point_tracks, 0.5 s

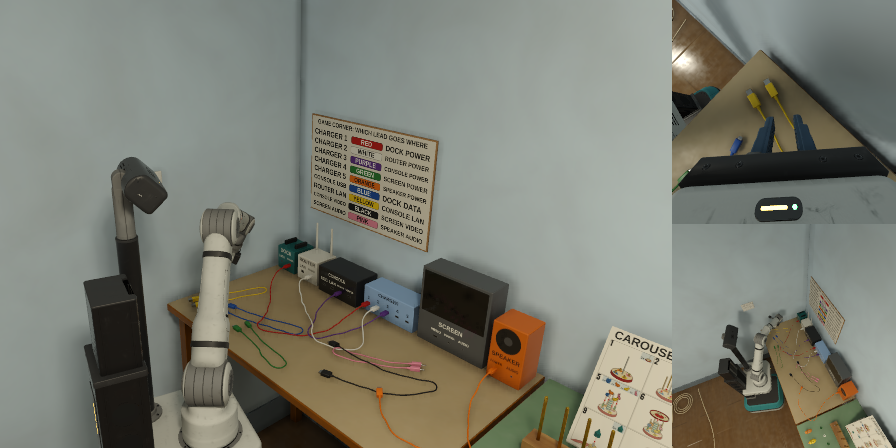R -416 181 1970, -46 83 31, -4 -37 93, 27. Base. Camera 970, 3 -93 -36
0: (228.8, 246.9, 1.932)
1: (214.0, 278.4, 1.948)
2: (216.1, 272.2, 1.991)
base: (0.000, 0.000, 0.000)

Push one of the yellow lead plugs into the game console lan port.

0: (213.7, 255.8, 1.947)
1: (201.9, 289.6, 1.945)
2: (198.5, 283.7, 1.983)
